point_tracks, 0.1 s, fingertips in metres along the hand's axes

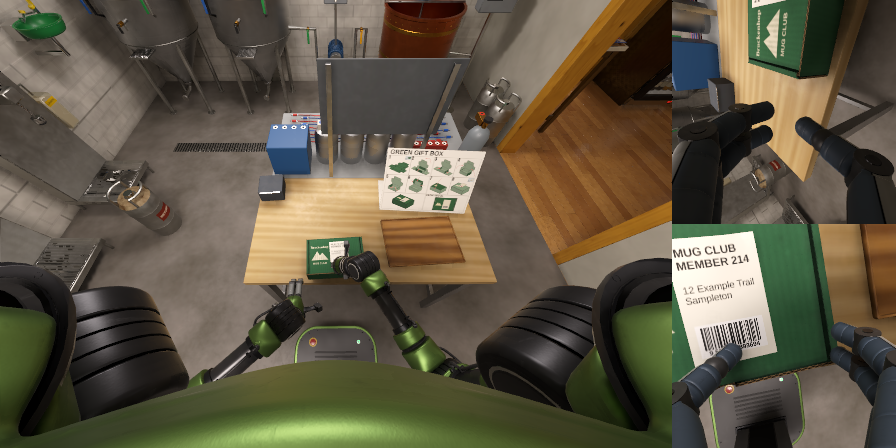R 58 157 887, 21 12 97, 98 -8 -20, 76, tips 0 -46 145, 12 48 146, -12 48 146. L -131 222 781, -5 -35 94, 4 94 35, 18, tips 0 18 145, 12 -17 147, -12 -17 147. Base. Camera 947, 0 -50 -87
0: (344.5, 264.3, 0.771)
1: (337.8, 263.1, 0.897)
2: (361.8, 262.0, 0.878)
3 thumb: (0.000, -0.046, 0.145)
4 index: (0.012, 0.048, 0.146)
5 middle: (-0.012, 0.048, 0.146)
10: (293.1, 311.4, 0.668)
11: (298.0, 291.3, 0.787)
12: (296.9, 282.1, 0.774)
13 thumb: (0.000, 0.018, 0.145)
14 index: (0.012, -0.017, 0.147)
15 middle: (-0.012, -0.017, 0.147)
base: (0.000, 0.000, 0.000)

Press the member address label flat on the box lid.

0: (338.5, 259.1, 0.781)
1: (332.3, 259.6, 0.907)
2: (357.2, 258.0, 0.886)
3 thumb: (0.000, -0.051, 0.145)
10: (293.0, 311.3, 0.669)
11: (297.9, 291.2, 0.788)
12: (296.8, 282.0, 0.774)
15 middle: (-0.012, -0.017, 0.146)
